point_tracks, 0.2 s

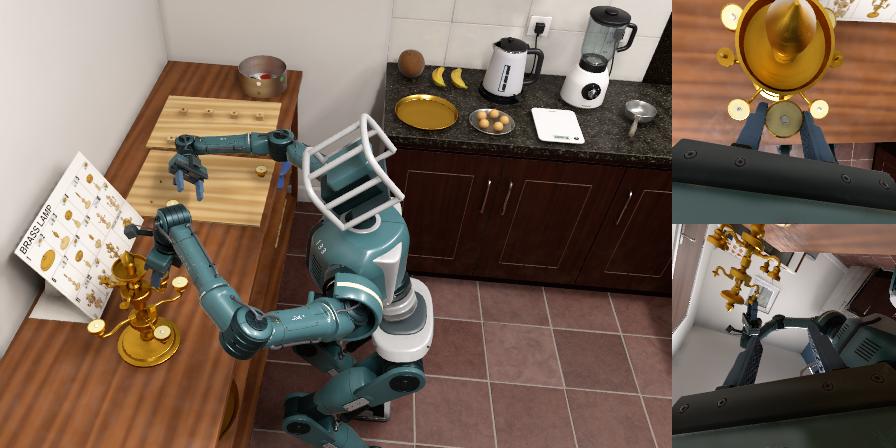R -424 -93 1831, 22 72 -66, 69 37 63, 57. L -417 122 1497, -33 63 71, 29 -65 71, 40. Base. Camera 1407, 4 -73 -68
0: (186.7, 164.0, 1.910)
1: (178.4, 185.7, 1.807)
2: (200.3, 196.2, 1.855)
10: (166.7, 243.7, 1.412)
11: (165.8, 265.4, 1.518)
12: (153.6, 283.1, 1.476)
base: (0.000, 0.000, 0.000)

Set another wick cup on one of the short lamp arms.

0: (186.8, 164.0, 1.911)
1: (178.5, 185.7, 1.807)
2: (200.3, 196.1, 1.855)
10: (167.1, 245.6, 1.416)
11: (162.3, 272.7, 1.509)
12: (158.1, 278.8, 1.494)
